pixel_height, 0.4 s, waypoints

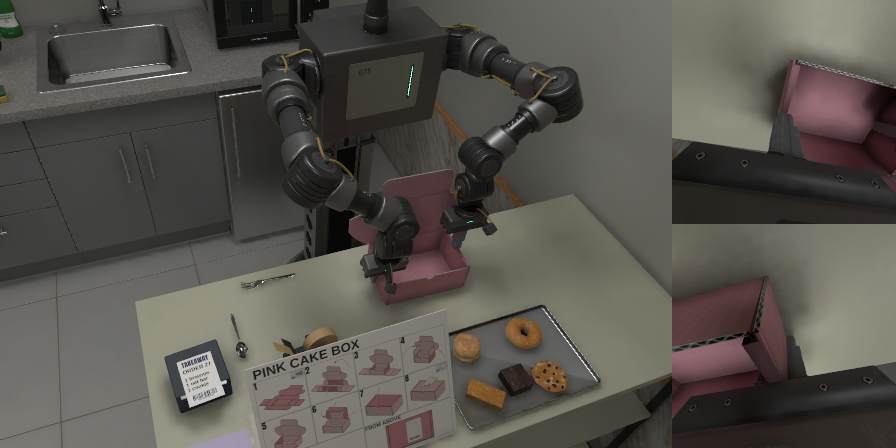R 166 1172 951, -9 96 27, -95 0 -31, 9. L 376 1095 1012, 0 100 0, -95 0 -31, 0. Base. Camera 1194, 3 71 70, 100 -5 0

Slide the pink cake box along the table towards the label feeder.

R376277020501500501491 L455246084 B500500500
